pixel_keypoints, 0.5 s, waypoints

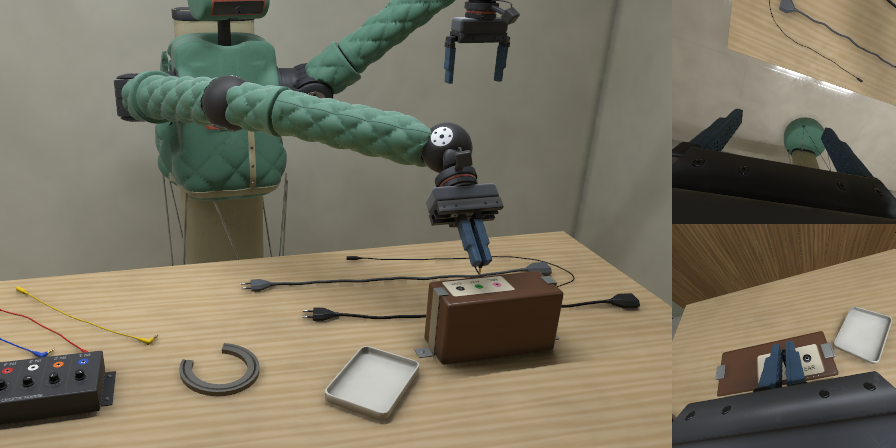R 227 52 999, 18 87 -45, -97 8 -23, 7. L 298 -318 1372, -2 92 39, -95 10 -30, 110. Camera 594, 2 -92 -39

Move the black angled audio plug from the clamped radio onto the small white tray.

R556469484574567478561568481 L642192500609281500662277500
